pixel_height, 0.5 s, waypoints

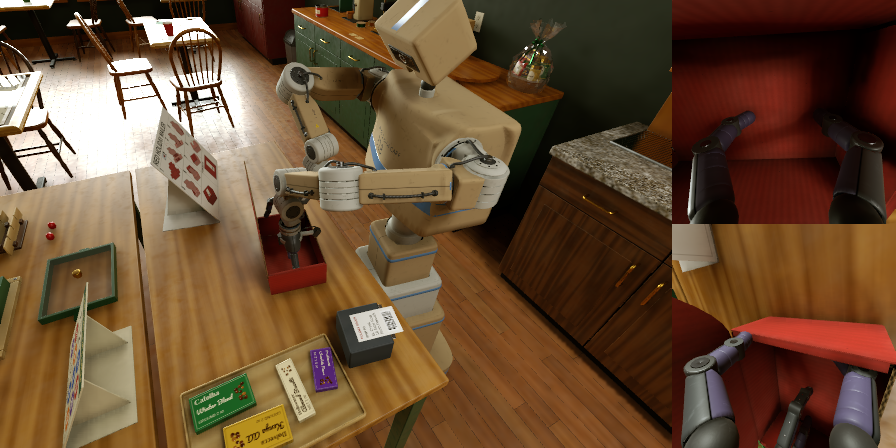R -170 754 881, -54 84 -7, 83 54 14, 70, tips 0 -44 146, 0 42 146. L -114 807 725, -1 100 1, 29 1 -96, 66, tips 0 41 146, 0 -41 146. Base. Camera 825, 1 66 75, 100 -2 0

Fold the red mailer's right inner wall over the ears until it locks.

R278217071502495504482t500516500i500493500 L293267008500500499510t500508501i500498501 B500500500
